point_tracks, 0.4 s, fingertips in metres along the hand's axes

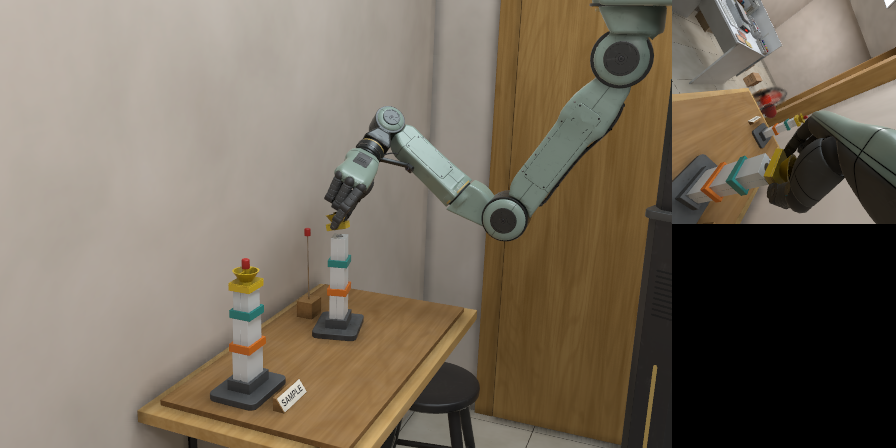R 7 -7 1673, -45 88 17, -20 8 -98, 28, tips 19 23 148, 19 88 150, 8 54 76, -14 51 68. Camera 702, 1 -96 -27
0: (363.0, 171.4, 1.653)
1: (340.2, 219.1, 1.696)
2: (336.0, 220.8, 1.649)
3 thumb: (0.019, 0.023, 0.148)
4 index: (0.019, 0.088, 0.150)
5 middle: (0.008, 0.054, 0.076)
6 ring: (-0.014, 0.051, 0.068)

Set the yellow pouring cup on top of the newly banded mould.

0: (363.1, 173.6, 1.655)
1: (339.3, 221.3, 1.691)
2: (336.5, 222.5, 1.659)
3 thumb: (0.021, 0.042, 0.145)
4 index: (0.022, 0.069, 0.146)
